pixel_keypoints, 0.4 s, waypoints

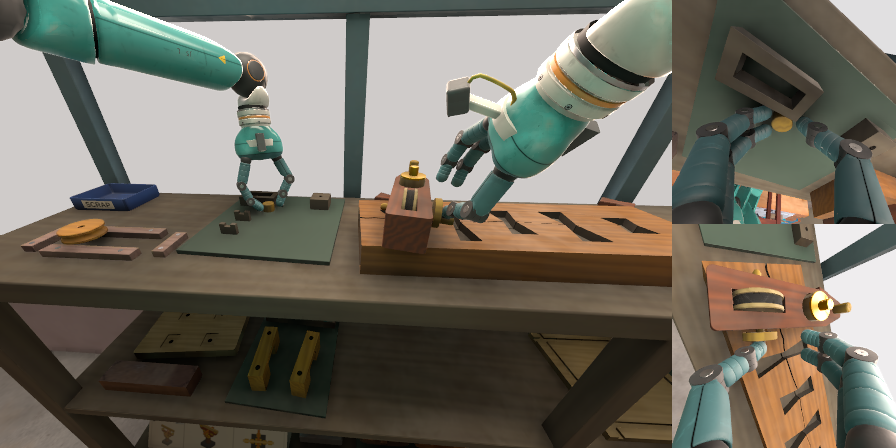R 154 -42 318, -17 39 91, 24 -87 42, 37, tips 0 -28 145, 12 26 146, -12 26 146. L -142 -48 508, 9 95 30, 92 -19 35, 26, tips 0 22 146, 12 -21 146, -12 -21 147. Base. Head 33 28. Camera 224, 0 -88 -47

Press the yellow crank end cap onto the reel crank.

R697346501613476504615427498t500500500i500500500m500500500 L422377502438464494427466510t500494500i500506500m500506500 B500500500 E499500
